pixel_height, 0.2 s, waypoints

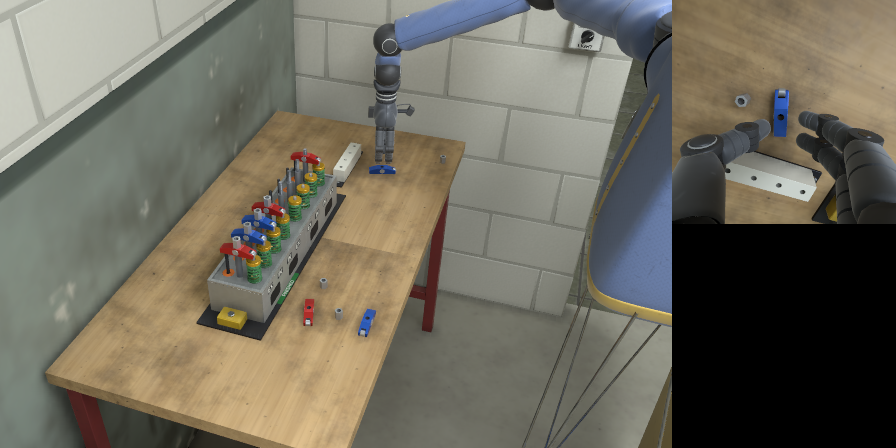R 148 1093 1840, 0 100 -1, -2 -1 -100, 33, tips 0 -28 176, 15 27 178, -15 27 178. Base. Camera 1162, 0 60 80, 100 0 0

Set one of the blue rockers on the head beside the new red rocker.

R382157049501499500501t500500500i500500500m500500500
